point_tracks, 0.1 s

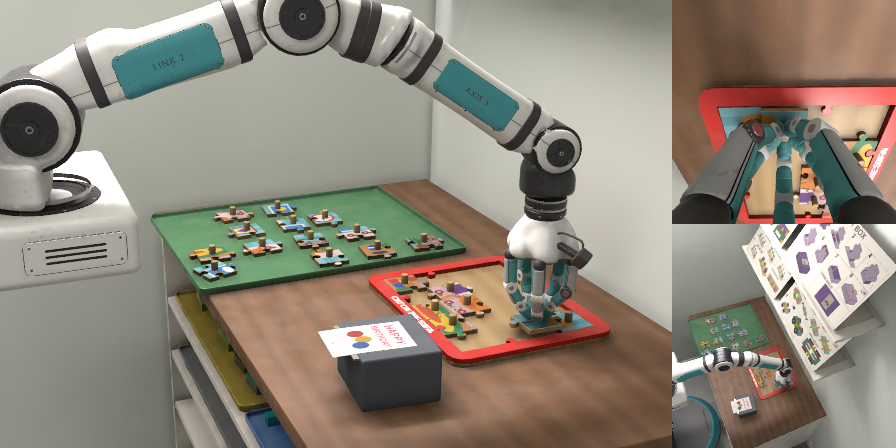R 300 127 1458, 0 94 34, -84 -19 52, 6, tips 0 -10 147, 11 -4 146, 7 9 147, -6 9 147, -10 -3 147. Base. Camera 1423, 0 -94 -34
0: (542.5, 232.6, 1.417)
1: (545.1, 310.3, 1.451)
2: (528.7, 306.3, 1.465)
3: (0.000, -0.010, 0.147)
4: (0.011, -0.004, 0.146)
5: (0.007, 0.009, 0.147)
6: (-0.006, 0.009, 0.147)
7: (-0.010, -0.003, 0.147)
base: (0.000, 0.000, 0.000)

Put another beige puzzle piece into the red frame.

0: (542.7, 236.4, 1.420)
1: (546.4, 314.0, 1.453)
2: (527.9, 309.5, 1.468)
3: (0.000, 0.008, 0.135)
4: (-0.011, 0.003, 0.131)
5: (-0.008, -0.011, 0.129)
6: (0.009, -0.013, 0.128)
7: (0.015, 0.005, 0.128)
